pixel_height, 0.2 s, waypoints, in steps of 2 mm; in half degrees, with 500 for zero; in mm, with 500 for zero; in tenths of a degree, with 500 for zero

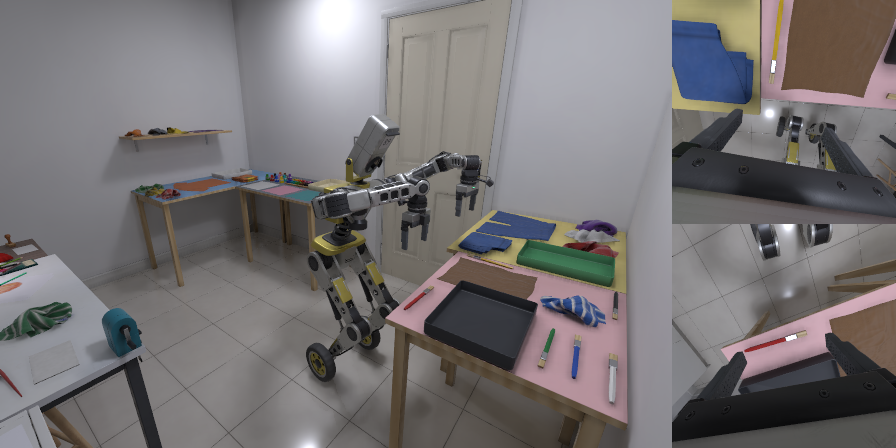R 281 476 1111, 0 100 0, 74 0 67, 110. L 556 440 1364, 0 100 0, -74 0 -67, 110. Base. Camera 1429, -1 34 94, 100 2 0

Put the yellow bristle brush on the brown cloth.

R414241476500500500500 L464210494500500500500 B555500500
